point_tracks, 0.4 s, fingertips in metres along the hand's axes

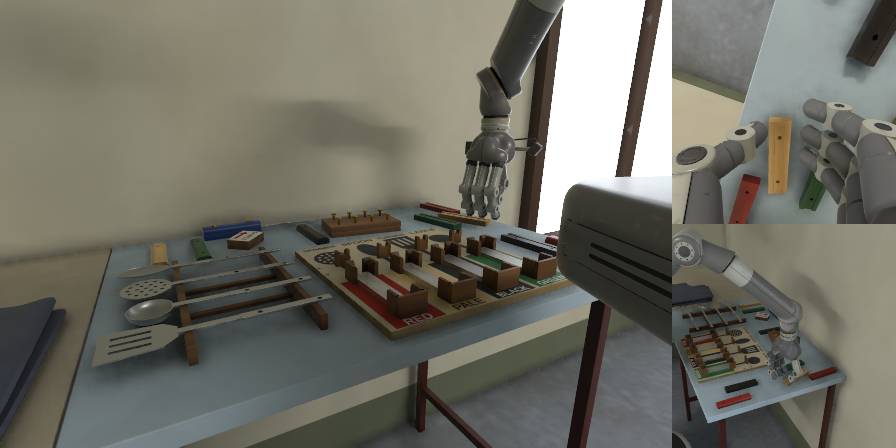R 364 -42 901, 2 97 26, -72 19 -67, 35, tips 0 -30 176, 30 28 178, 0 28 178, -30 28 178. Camera 248, -2 -97 -26
0: (491.4, 154.6, 0.870)
1: (492.2, 203.6, 0.919)
2: (482.0, 207.3, 0.882)
3 thumb: (0.000, -0.030, 0.176)
4 index: (0.030, 0.028, 0.178)
5 middle: (0.000, 0.028, 0.178)
6 ring: (-0.030, 0.028, 0.178)

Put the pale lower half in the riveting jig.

0: (489.0, 151.9, 0.873)
1: (490.0, 200.9, 0.922)
2: (479.6, 204.5, 0.885)
4 index: (0.030, 0.029, 0.178)
5 middle: (0.000, 0.029, 0.178)
6 ring: (-0.030, 0.029, 0.178)
